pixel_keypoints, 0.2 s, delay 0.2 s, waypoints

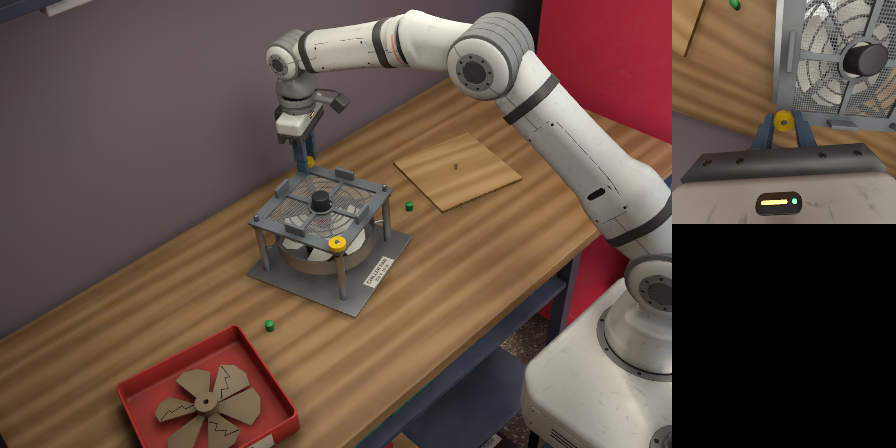R -57 -123 1333, 9 74 67, -35 65 -67, 28. Camera 941, -9 -74 -66

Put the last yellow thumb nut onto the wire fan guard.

R461325500471390504466417496
